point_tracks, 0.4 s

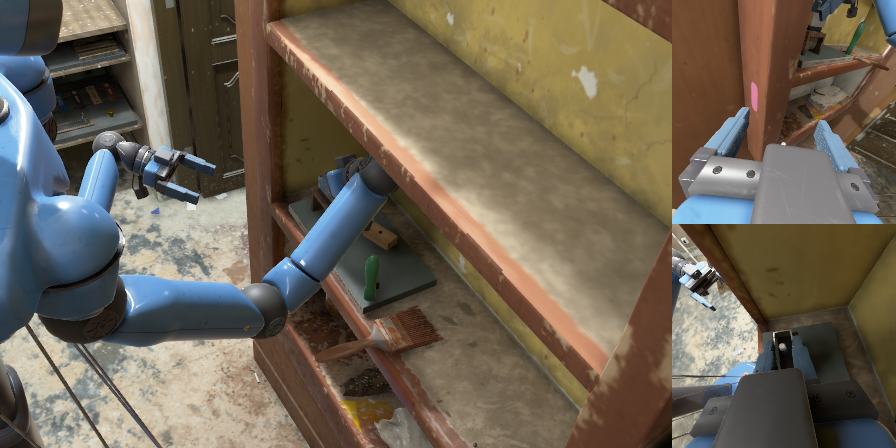R -9 -87 1481, -39 0 92, 88 -30 37, 25. L -306 -92 1653, 93 36 2, -24 66 -72, 94. Base. Camera 2235, 4 -73 -68
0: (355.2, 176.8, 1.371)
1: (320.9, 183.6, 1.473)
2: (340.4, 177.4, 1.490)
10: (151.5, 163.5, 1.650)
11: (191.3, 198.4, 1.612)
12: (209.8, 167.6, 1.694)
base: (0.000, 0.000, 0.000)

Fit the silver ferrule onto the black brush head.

0: (355.5, 177.5, 1.371)
1: (317.8, 185.2, 1.470)
2: (343.8, 177.0, 1.493)
10: (151.9, 163.5, 1.651)
11: (191.7, 198.4, 1.613)
12: (210.2, 167.6, 1.694)
